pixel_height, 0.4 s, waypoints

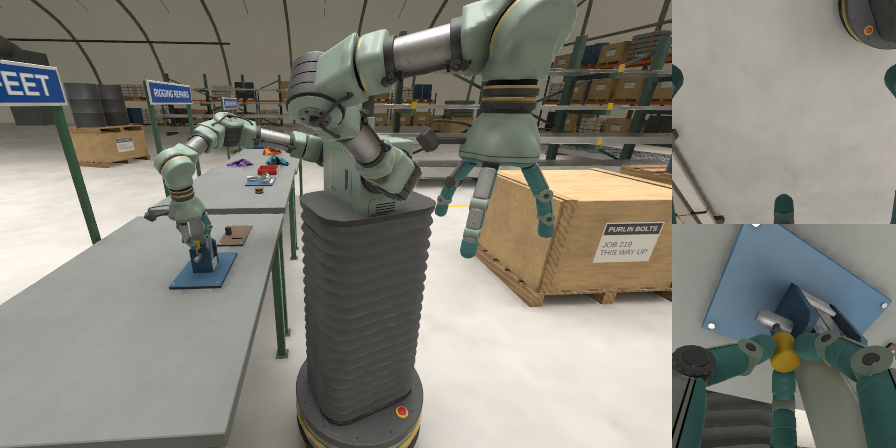R -417 387 836, -2 98 19, -7 -19 98, 17, tips 0 -16 146, 14 8 146, -15 8 146. L 206 158 398, 0 100 0, -42 0 91, 142, tips 0 82 147, 71 -41 147, -71 -41 147. Base. Camera 516, 0 37 93, 100 -1 0

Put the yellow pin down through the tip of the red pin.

R195247108500500500485t500509496i490494494m510494495 L482225358500500500500 B500500500
